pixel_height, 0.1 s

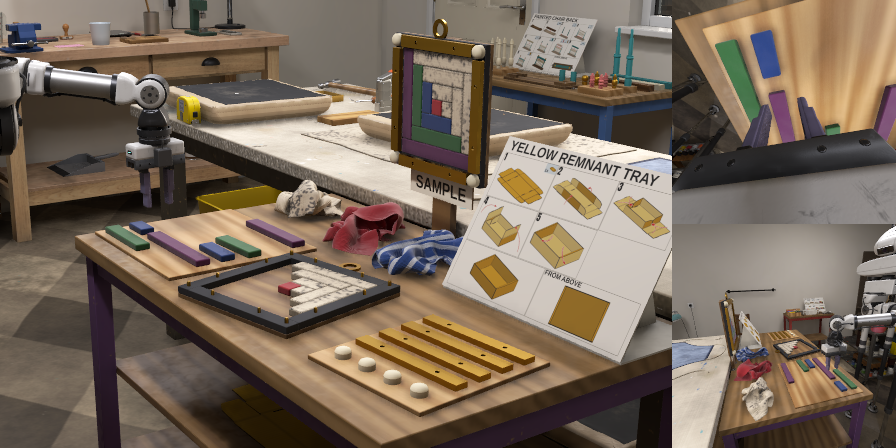R -366 553 2077, 1 100 0, 81 -1 58, 38. Base. Camera 642, 0 28 96, 100 0 0

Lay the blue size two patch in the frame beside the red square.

R145197082500502500500
